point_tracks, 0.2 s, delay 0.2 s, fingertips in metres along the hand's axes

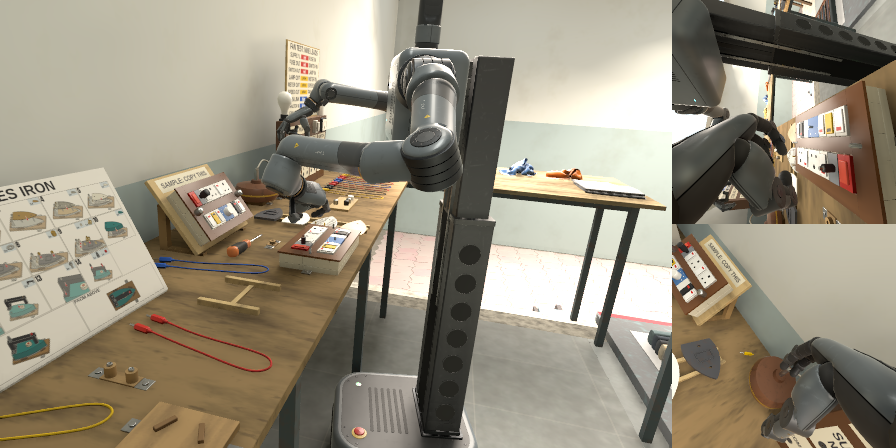R -155 -311 1667, -6 95 30, -99 -1 -15, 71, tips 16 3 124, 28 91 125, 6 91 125, -13 40 66. L -80 -23 1166, -29 48 82, -86 25 -45, 11, tips 17 -27 108, 26 -65 109, 6 -44 75, -13 -40 67. Base. Camera 463, 6 -95 -30
0: (294.8, 107.9, 1.632)
1: (306.0, 141.1, 1.674)
2: (281.7, 140.1, 1.661)
3 thumb: (0.016, 0.003, 0.124)
4 index: (0.028, 0.091, 0.125)
5 middle: (0.006, 0.091, 0.125)
6 ring: (-0.013, 0.040, 0.066)
10: (316.3, 189.4, 1.067)
11: (299.4, 215.7, 1.159)
12: (309.8, 212.9, 1.172)
13 thumb: (0.017, -0.027, 0.108)
14 index: (0.026, -0.065, 0.109)
15 middle: (0.006, -0.044, 0.075)
16 ring: (-0.013, -0.040, 0.067)
base: (0.000, 0.000, 0.000)

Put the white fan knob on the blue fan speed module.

0: (294.6, 107.9, 1.632)
1: (305.9, 141.1, 1.674)
2: (281.6, 140.2, 1.661)
3 thumb: (0.017, 0.003, 0.124)
4 index: (0.027, 0.091, 0.125)
10: (310.8, 171.2, 1.093)
11: (300.1, 214.3, 1.143)
12: (310.0, 212.2, 1.161)
14 index: (0.026, -0.066, 0.109)
